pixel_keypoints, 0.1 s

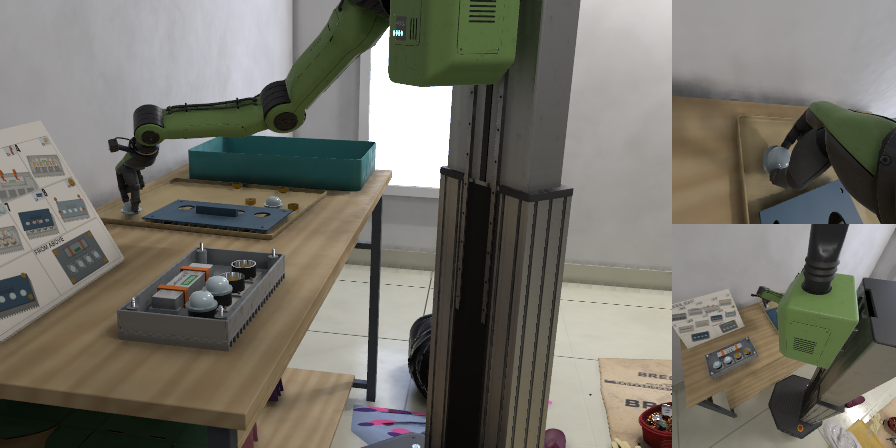R -473 -46 1620, -2 96 29, -60 -24 76, 18, tips 15 23 125, 15 70 125, 6 44 66, -10 41 58. Base. Camera 461, 2 -96 -28

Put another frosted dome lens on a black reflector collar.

R292376496297455499293452492t501510498i501490497m500500498r500500500 B500500500
